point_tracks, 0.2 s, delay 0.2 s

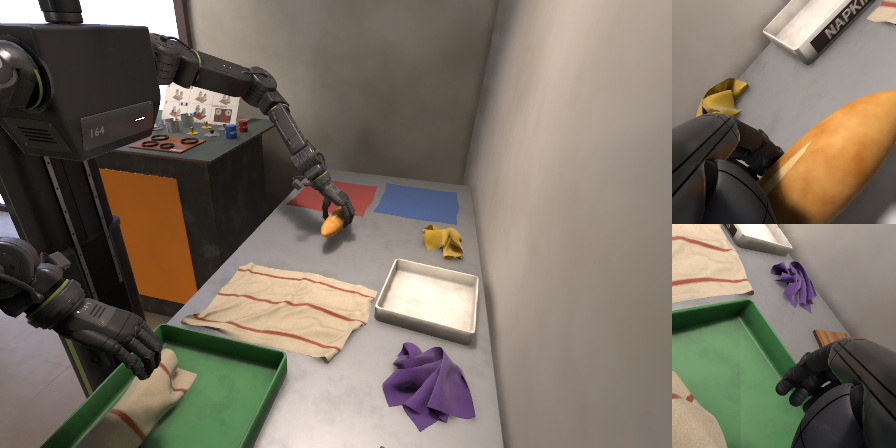R -299 197 538, -2 88 47, 100 -2 9, 52, tips 12 7 104, 18 71 106, 3 72 105, -10 72 102, -23 74 92. L 3 -6 1120, 2 89 46, -92 -17 37, 47, tips 12 -8 104, 18 -67 105, 3 -67 105, -10 -67 102, -23 -67 92. Base. Camera 1383, 3 -88 -48
0: (104.8, 293.8, 0.482)
1: (100.6, 361.4, 0.535)
2: (153.1, 358.8, 0.541)
3: (0.012, 0.007, 0.104)
4: (0.018, 0.071, 0.106)
5: (0.003, 0.072, 0.105)
6: (-0.010, 0.072, 0.102)
7: (-0.023, 0.074, 0.092)
10: (335.0, 183.2, 1.065)
11: (325.8, 219.0, 1.132)
12: (346.2, 222.7, 1.108)
13: (0.012, -0.008, 0.104)
14: (0.018, -0.067, 0.105)
15: (0.003, -0.067, 0.105)
16: (-0.010, -0.067, 0.102)
17: (-0.023, -0.067, 0.092)
base: (0.000, 0.000, 0.000)

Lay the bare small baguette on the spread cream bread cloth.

0: (104.6, 293.9, 0.482)
1: (100.4, 361.5, 0.535)
2: (152.8, 358.9, 0.541)
5: (0.003, 0.071, 0.105)
6: (-0.010, 0.071, 0.102)
10: (327.8, 187.9, 1.031)
11: (320.9, 225.0, 1.095)
12: (337.4, 227.9, 1.077)
13: (0.013, -0.029, 0.101)
14: (0.017, -0.054, 0.103)
15: (0.003, -0.060, 0.103)
16: (-0.010, -0.064, 0.102)
17: (-0.022, -0.067, 0.092)
